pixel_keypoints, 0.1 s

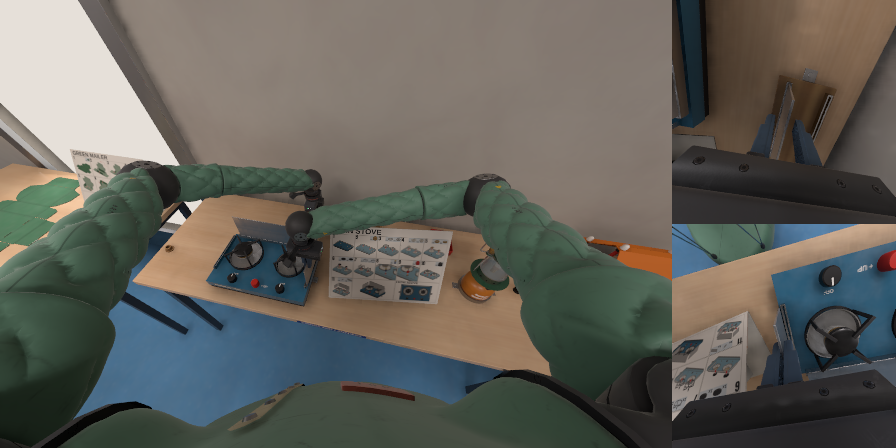R -101 143 802, 0 66 75, -98 -16 15, 2. L -98 -36 1043, 0 65 76, 22 -74 63, 26. Base. Head -4 49. Camera 861, 0 -65 -76

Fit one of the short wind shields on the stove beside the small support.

R467528500473559501469557499 L476459500479482500477492500
